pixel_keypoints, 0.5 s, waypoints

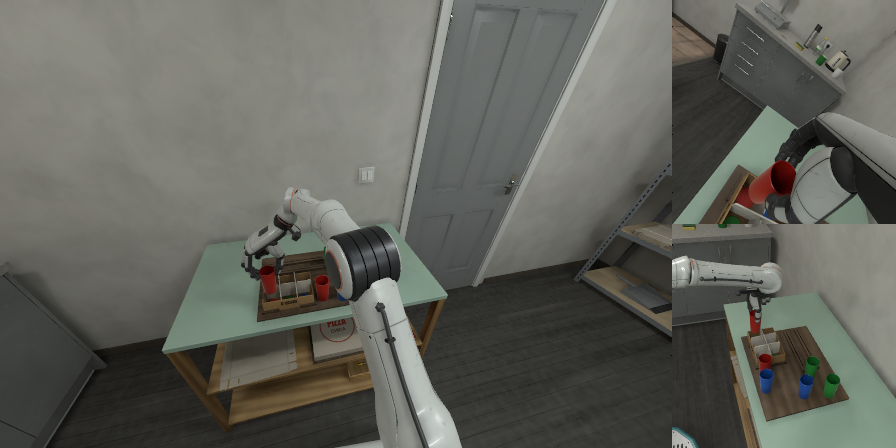R -249 173 809, 0 85 53, -98 11 -18, 46, tips 22 32 177, 34 100 178, 9 100 178, -15 61 79, -31 59 72. Camera 770, 0 -84 -54

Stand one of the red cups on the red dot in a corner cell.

R426545527439581524425584527t501507499i499495499m500496499r500500500l501500500
